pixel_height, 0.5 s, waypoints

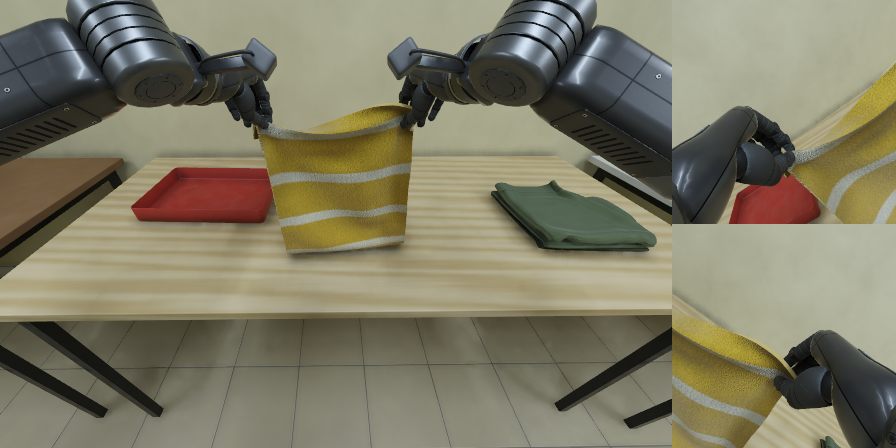R 122 140 455, -11 87 48, -10 -49 87, 0, tips 18 48 122, 21 59 127, 3 53 124, -13 49 122, -27 51 109. L -129 141 454, 12 87 48, -10 49 -87, 0, tips 19 -47 121, 22 -60 126, 4 -53 123, -12 -50 122, -27 -53 110. Base. Head 0 29. Camera 470, 0 62 78, 100 0 0

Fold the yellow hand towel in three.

R406149295493499499500t504532480i498472487m502491495r500500500l500500500 L260150294492500501500t502468479i497527488m500507496r500500500l500499500 B500500500 E500500
